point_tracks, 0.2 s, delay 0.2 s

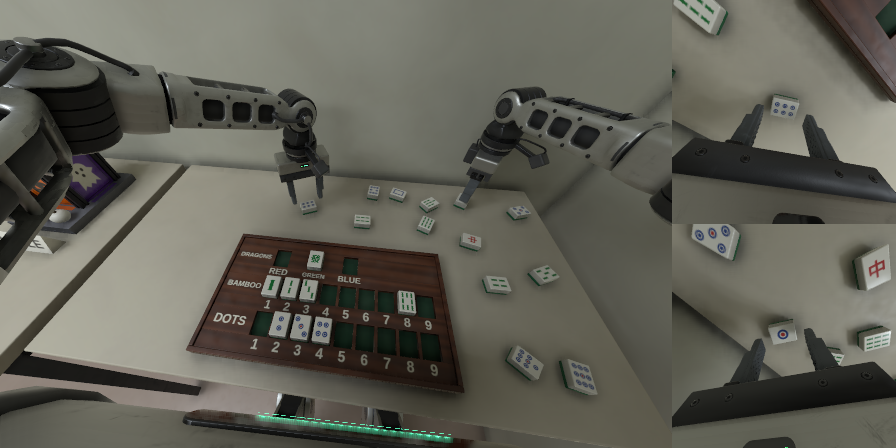R 346 -87 582, 0 65 76, -60 61 -51, 56. L -74 -72 569, 0 64 77, -94 25 -21, 56. Base. Head 5 50. Camera 442, 0 -64 -77
0: (492.7, 147.7, 0.490)
1: (472.2, 181.9, 0.601)
2: (463.6, 197.5, 0.562)
10: (300.2, 152.9, 0.477)
11: (291.3, 198.1, 0.561)
12: (320.3, 191.3, 0.577)
base: (0.000, 0.000, 0.000)
head: (0.086, 0.873)

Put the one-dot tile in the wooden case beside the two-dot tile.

0: (488.6, 154.3, 0.505)
1: (468.9, 186.4, 0.617)
2: (460.5, 201.9, 0.577)
10: (300.2, 153.0, 0.477)
11: (291.2, 198.1, 0.561)
12: (320.2, 191.4, 0.577)
head: (0.085, 0.871)
